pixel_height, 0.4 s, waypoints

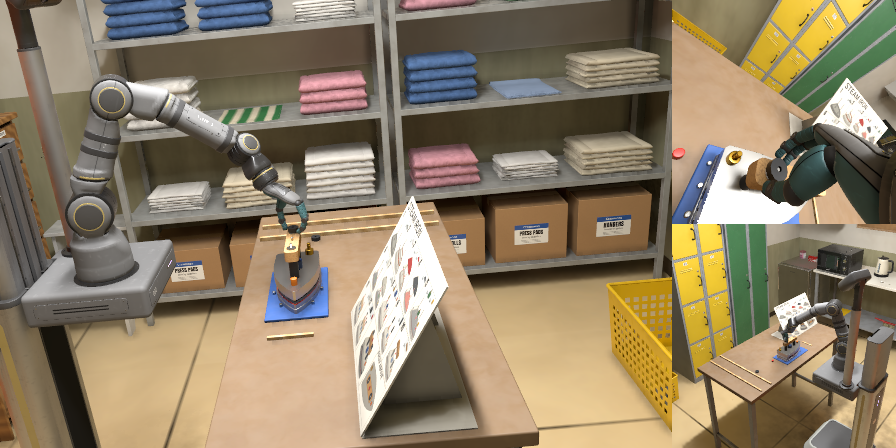R -157 576 1489, -1 100 0, 88 1 -48, 31, tips 13 18 104, 20 61 105, 5 61 106. Base. Camera 728, -3 36 93, 100 9 0

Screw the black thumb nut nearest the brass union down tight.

R292226153501423499501t500500500i500500500m500500500 B500500500
